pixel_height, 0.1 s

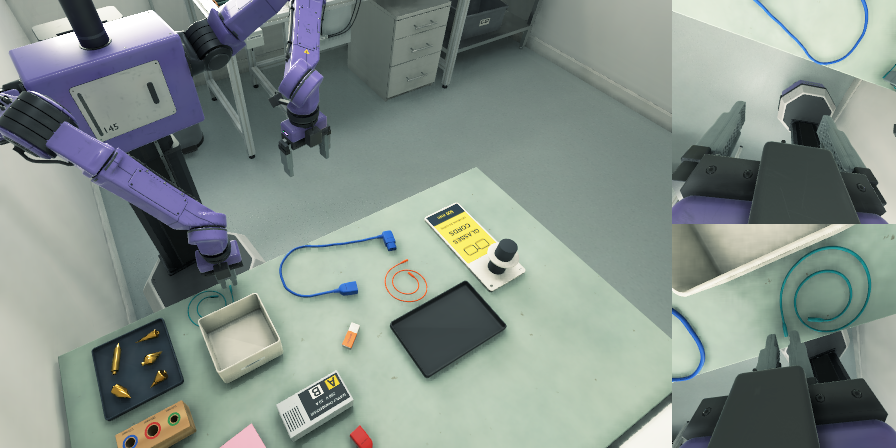R -270 880 521, 0 100 0, -94 0 -34, 16. L -71 672 731, 0 100 0, -80 0 -60, 94. Base. Camera 921, 0 78 62, 100 0 0

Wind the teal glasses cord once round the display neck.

R228282023 L306160248
